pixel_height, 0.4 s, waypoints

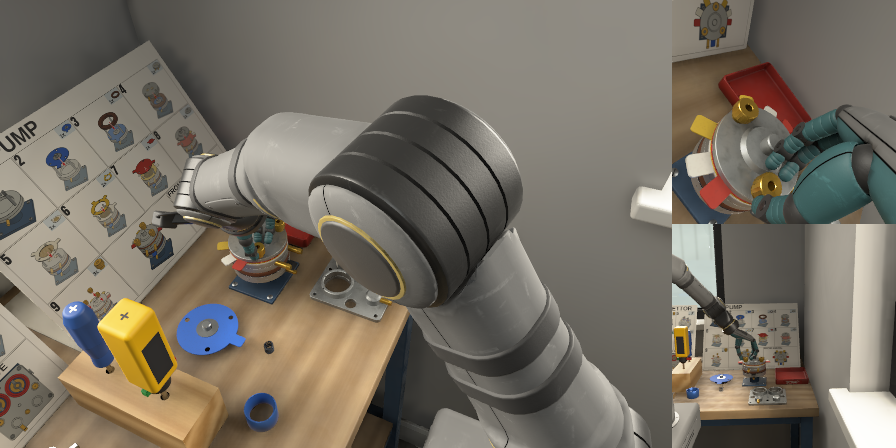R -127 530 514, -1 100 -1, 24 1 97, 22, tips 13 22 105, 21 55 105, 5 57 105. Base. Camera 638, -2 69 72, 100 3 0

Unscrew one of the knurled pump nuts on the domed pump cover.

R257245108501623498499t500501500i499501500m500500500 B500500500
